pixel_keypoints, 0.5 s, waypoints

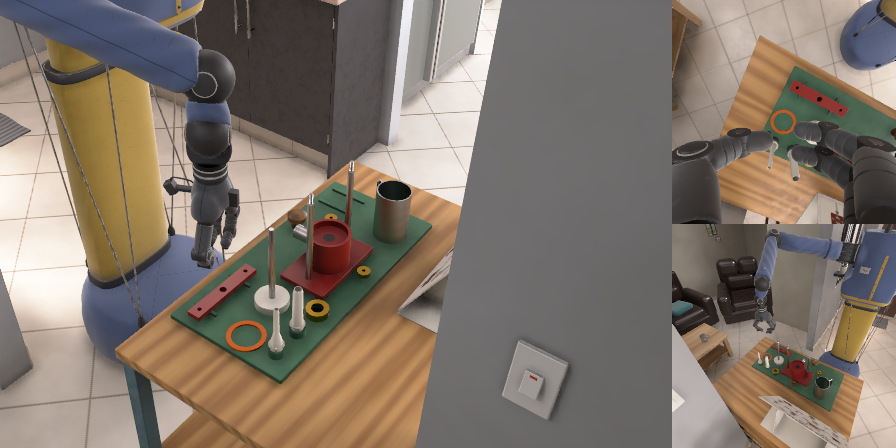R -230 52 1397, -6 77 63, 20 -61 77, 22, tips 0 -24 158, 15 20 159, -15 20 159. Base. Camera 2030, 5 -78 -63

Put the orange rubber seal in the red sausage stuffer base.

R381515534387593535379577528t500501501i500500501m500500501 B500500500
